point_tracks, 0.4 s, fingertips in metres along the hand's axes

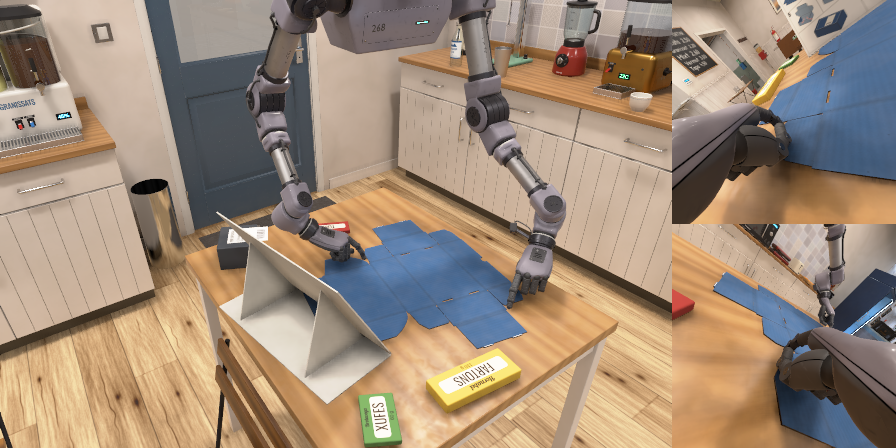R 20 112 1408, 26 84 48, 96 -17 -21, 0, tips 32 78 95, 26 109 121, 5 40 64, -11 37 59, -27 36 55. L 472 188 1246, -8 94 34, 52 -26 82, 0, tips 33 -78 94, 26 -109 121, 5 -40 64, -11 -38 59, -27 -36 55. Base. Camera 810, -4 -86 -51
0: (331.2, 227.1, 1.351)
1: (338.7, 262.2, 1.410)
2: (345.3, 261.1, 1.406)
3 thumb: (0.032, 0.078, 0.095)
4 index: (0.026, 0.109, 0.121)
5 middle: (0.005, 0.040, 0.064)
6 ring: (-0.011, 0.037, 0.059)
7 little: (-0.027, 0.036, 0.055)
10: (528.6, 253.4, 1.205)
11: (519.4, 294.7, 1.254)
12: (517.8, 297.6, 1.238)
13 thumb: (0.033, -0.078, 0.094)
14 index: (0.026, -0.109, 0.121)
15 middle: (0.005, -0.040, 0.064)
16 ring: (-0.011, -0.038, 0.059)
17 little: (-0.027, -0.036, 0.055)
base: (0.000, 0.000, 0.000)

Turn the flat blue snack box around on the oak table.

0: (337.4, 226.9, 1.352)
1: (344.1, 262.1, 1.411)
2: (350.8, 261.1, 1.407)
3 thumb: (0.033, 0.078, 0.095)
4 index: (0.026, 0.105, 0.123)
10: (529.6, 251.7, 1.214)
11: (520.7, 292.5, 1.264)
12: (519.1, 295.5, 1.248)
13 thumb: (0.032, -0.079, 0.094)
14 index: (0.027, -0.106, 0.123)
17 little: (-0.027, -0.036, 0.054)
